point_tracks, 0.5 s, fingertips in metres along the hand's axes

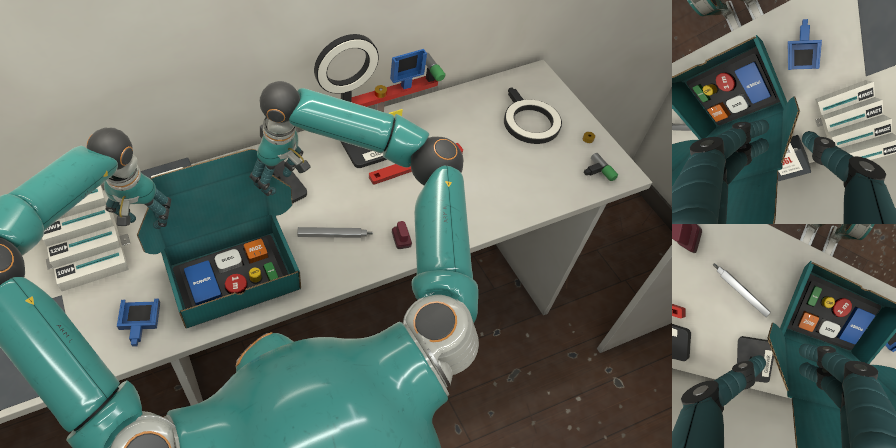R -121 -93 1390, -10 52 85, -69 58 -43, 36, tips 0 -29 145, 12 25 147, -12 24 146. L -376 -13 1327, 0 48 88, -100 -4 2, 36, tips 0 29 145, 12 -24 147, -12 -24 147. Base. Camera 1307, 0 -59 -81
0: (277.6, 141.4, 1.289)
1: (286.0, 170.4, 1.402)
2: (266.3, 185.3, 1.378)
3 thumb: (0.000, -0.029, 0.145)
4 index: (0.012, 0.025, 0.147)
5 middle: (-0.012, 0.024, 0.146)
10: (127.4, 184.4, 1.221)
11: (129.8, 216.0, 1.327)
12: (158.0, 217.1, 1.326)
13 thumb: (0.000, 0.029, 0.145)
14 index: (0.012, -0.024, 0.147)
15 middle: (-0.012, -0.024, 0.147)
base: (0.000, 0.000, 0.000)

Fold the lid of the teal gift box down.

0: (288.4, 127.1, 1.306)
1: (284.7, 155.0, 1.420)
2: (277.6, 174.0, 1.390)
3 thumb: (0.000, -0.026, 0.146)
5 middle: (-0.012, 0.025, 0.146)
10: (107.2, 178.7, 1.226)
11: (120.0, 202.4, 1.341)
12: (140.2, 214.5, 1.326)
13 thumb: (0.000, 0.026, 0.145)
14 index: (0.012, -0.025, 0.147)
15 middle: (-0.012, -0.025, 0.147)
